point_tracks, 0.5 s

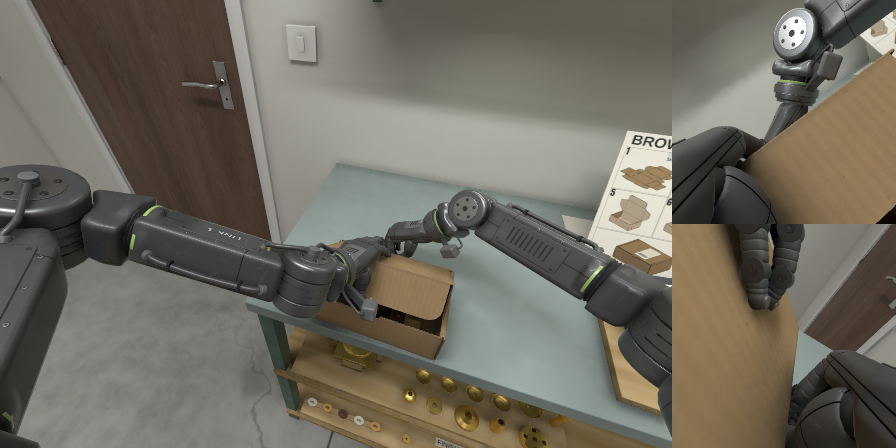R 123 79 664, -16 78 61, -85 -42 32, 0, tips 10 37 103, 19 40 105, 3 43 105, -10 42 102, -23 44 92. L 70 92 549, 31 55 77, -45 80 -39, 81, tips 15 17 100, 17 -87 105, 3 -89 105, -11 -85 102, -24 -90 84. Base. Head 7 42. Camera 550, 0 -74 -67
0: (409.6, 215.6, 0.592)
1: (396.5, 262.0, 0.661)
2: (388.1, 257.7, 0.667)
3: (0.010, 0.037, 0.103)
4: (0.019, 0.040, 0.105)
5: (0.003, 0.043, 0.105)
6: (-0.010, 0.042, 0.102)
7: (-0.023, 0.044, 0.092)
10: (356.6, 240.4, 0.456)
11: (362.3, 300.0, 0.530)
12: (385.2, 250.9, 0.568)
13: (0.015, 0.017, 0.100)
14: (0.017, -0.087, 0.105)
15: (0.003, -0.089, 0.105)
16: (-0.011, -0.085, 0.102)
17: (-0.024, -0.090, 0.084)
base: (0.000, 0.000, 0.000)
head: (0.129, 0.733)

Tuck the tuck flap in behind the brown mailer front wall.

0: (409.5, 215.6, 0.591)
1: (396.4, 262.2, 0.661)
2: (388.0, 257.9, 0.667)
3: (0.010, 0.039, 0.102)
4: (0.019, 0.042, 0.105)
6: (-0.010, 0.043, 0.102)
7: (-0.023, 0.045, 0.092)
10: (351.6, 249.4, 0.456)
11: (364.0, 298.8, 0.541)
12: (385.1, 250.5, 0.566)
13: (0.014, 0.016, 0.101)
14: (0.017, -0.078, 0.107)
16: (-0.011, -0.081, 0.103)
